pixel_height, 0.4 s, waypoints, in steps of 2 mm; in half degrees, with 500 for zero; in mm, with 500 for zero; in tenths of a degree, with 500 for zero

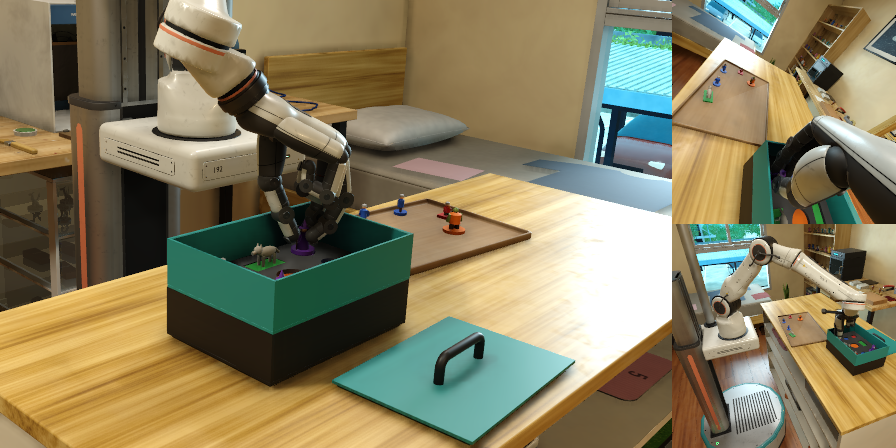R -25 350 1068, 4 100 1, 94 -5 34, 4, tips 21 53 176, 34 78 178, 9 79 178, -15 61 79, -31 60 72. Base. Camera 1314, 2 31 95, 100 -6 0

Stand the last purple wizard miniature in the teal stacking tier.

R301230479500500500496t501507498i499496498m499497498r500501500l501500500 B500500500
